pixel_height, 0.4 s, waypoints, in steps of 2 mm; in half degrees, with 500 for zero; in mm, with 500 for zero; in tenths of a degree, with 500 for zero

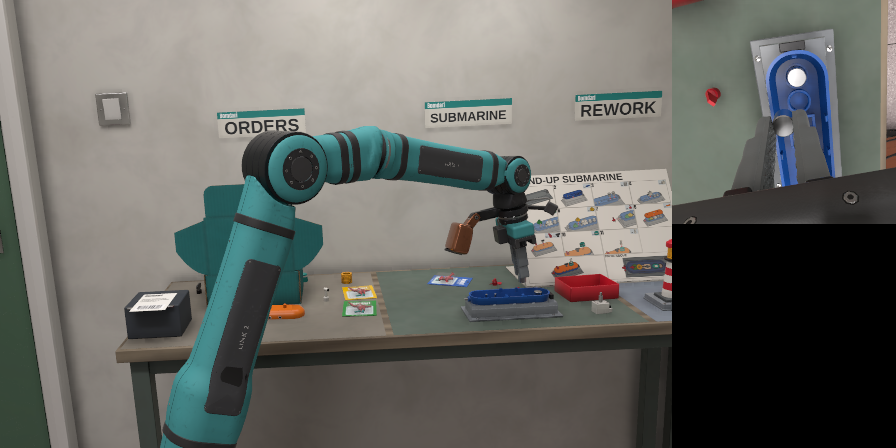R 400 416 1377, 17 99 2, 11 1 -99, 16. Base. Camera 1310, -1 20 98, 100 5 0

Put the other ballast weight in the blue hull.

R525283434500510500484 B500500500
